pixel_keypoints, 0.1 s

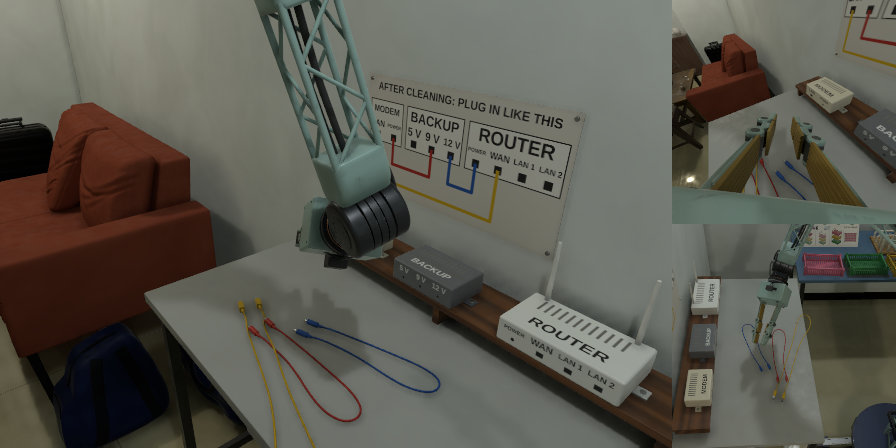R -40 36 979, -24 13 96, 96 15 22, 30. Base. Camera 672, 1 -90 -44

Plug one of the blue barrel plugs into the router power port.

R501528512469537505492538510 B500500500
